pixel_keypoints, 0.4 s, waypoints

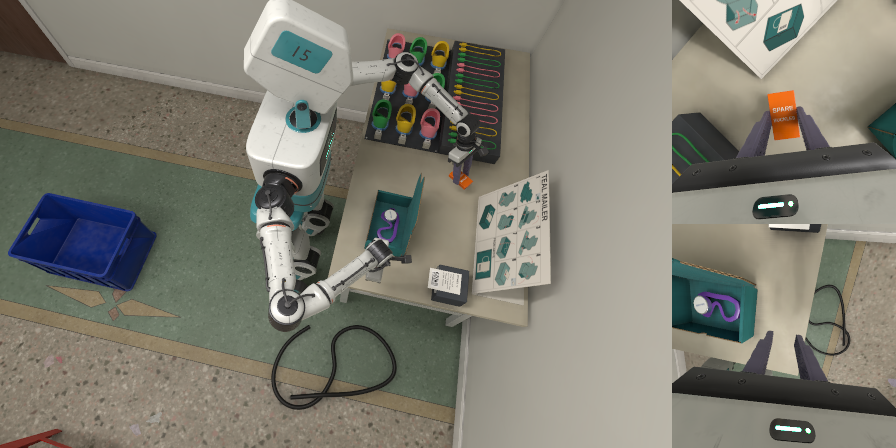R 137 150 1296, 7 27 96, -23 94 -25, 40. L 498 -187 1506, 17 59 79, -75 59 -28, 47. Base. Camera 2159, 2 -42 -91

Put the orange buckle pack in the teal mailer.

R540555500540551500537576500 L586371496585411498591396499 B500500500
